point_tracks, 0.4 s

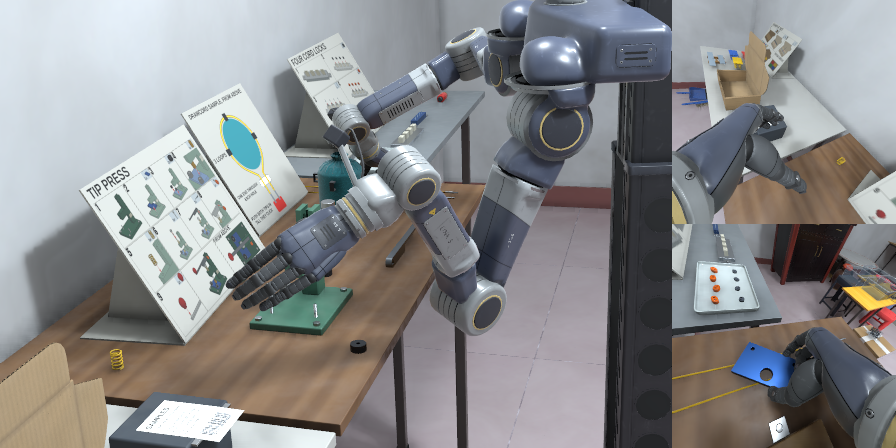R 89 -83 2319, -15 79 60, 84 -22 50, 35, tips 15 12 125, 15 80 125, 7 43 65, -9 41 58, -21 41 52. L -102 62 1353, -65 49 58, 49 -32 81, 96, tips 15 12 123, 21 -106 124, 4 -106 125, -13 -107 122, -28 -104 102. Base. Camera 714, -6 -94 -33
0: (382.4, 144.4, 2.247)
1: (363.6, 189.7, 2.305)
2: (382.9, 185.1, 2.332)
3: (0.015, 0.012, 0.125)
4: (0.015, 0.080, 0.125)
5: (0.007, 0.043, 0.065)
6: (-0.009, 0.041, 0.058)
7: (-0.021, 0.041, 0.052)
10: (316.7, 226.2, 1.283)
11: (282.8, 254.4, 1.400)
12: (235.8, 284.6, 1.305)
13: (0.015, 0.012, 0.123)
14: (0.021, -0.106, 0.124)
15: (0.004, -0.106, 0.125)
16: (-0.013, -0.107, 0.122)
17: (-0.028, -0.104, 0.102)
base: (0.000, 0.000, 0.000)

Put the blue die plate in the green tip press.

0: (384.0, 136.9, 2.237)
1: (366.1, 180.6, 2.302)
2: (380.3, 177.4, 2.322)
3: (0.016, 0.033, 0.121)
4: (0.017, 0.057, 0.121)
5: (0.007, 0.044, 0.063)
6: (-0.010, 0.042, 0.057)
7: (-0.021, 0.041, 0.051)
10: (316.8, 226.1, 1.283)
11: (282.8, 254.3, 1.400)
12: (235.8, 284.5, 1.305)
